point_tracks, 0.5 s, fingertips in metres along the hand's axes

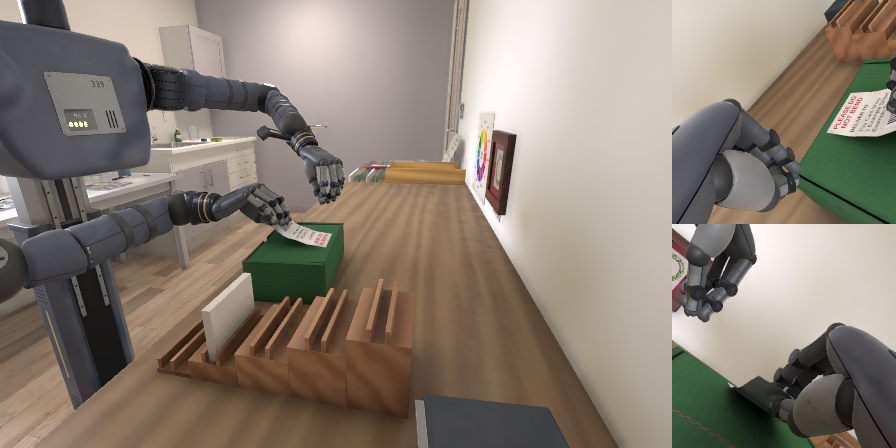R -109 -7 695, 82 57 5, 56 -78 -29, 0, tips 15 41 124, 22 52 125, 4 52 124, -12 51 121, -28 50 110. L -30 -60 787, 12 99 5, -66 4 75, 0, tips 15 -41 124, 21 -51 125, 4 -50 125, -12 -51 122, -27 -53 110. Camera 327, -2 -95 -31
0: (234.3, 186.2, 0.689)
1: (280.1, 223.3, 0.698)
2: (285.1, 215.8, 0.692)
3 thumb: (0.015, 0.041, 0.124)
4 index: (0.022, 0.052, 0.125)
5 middle: (0.004, 0.052, 0.124)
6 ring: (-0.012, 0.051, 0.121)
7 little: (-0.028, 0.050, 0.110)
10: (316.0, 146.0, 0.782)
11: (319.5, 197.7, 0.795)
12: (325.0, 196.8, 0.780)
13 thumb: (0.015, -0.041, 0.124)
14 index: (0.021, -0.051, 0.125)
15 middle: (0.004, -0.050, 0.125)
16 ring: (-0.012, -0.051, 0.122)
17 little: (-0.027, -0.053, 0.110)

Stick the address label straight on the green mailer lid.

0: (231.9, 196.1, 0.696)
1: (277.3, 232.9, 0.705)
2: (282.2, 225.5, 0.699)
3 thumb: (0.015, 0.049, 0.121)
4 index: (0.020, 0.045, 0.122)
5 middle: (0.004, 0.046, 0.121)
7 little: (-0.028, 0.051, 0.110)
10: (310.6, 158.6, 0.692)
11: (310.5, 216.9, 0.702)
12: (315.2, 216.7, 0.685)
13 thumb: (0.015, -0.044, 0.123)
14 index: (0.021, -0.047, 0.124)
15 middle: (0.004, -0.048, 0.124)
16 ring: (-0.012, -0.051, 0.121)
